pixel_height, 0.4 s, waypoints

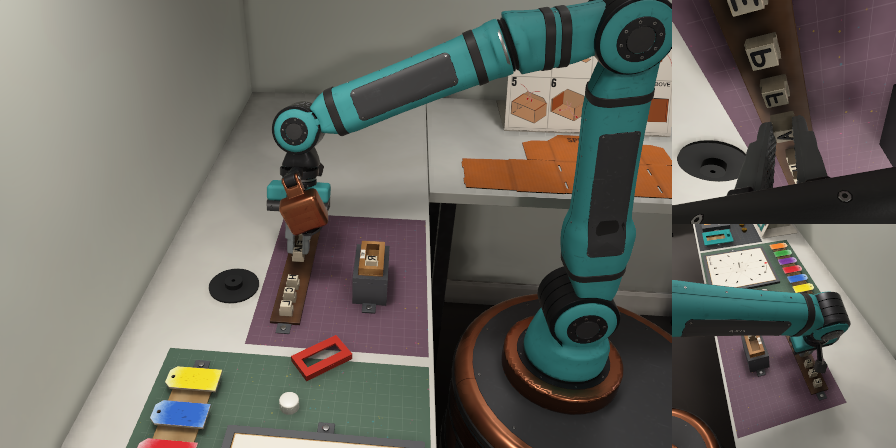R -78 692 892, -4 95 -30, 99 1 -10, 17. Camera 735, -1 58 81, 100 1 0

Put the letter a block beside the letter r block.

R312214122500500500494
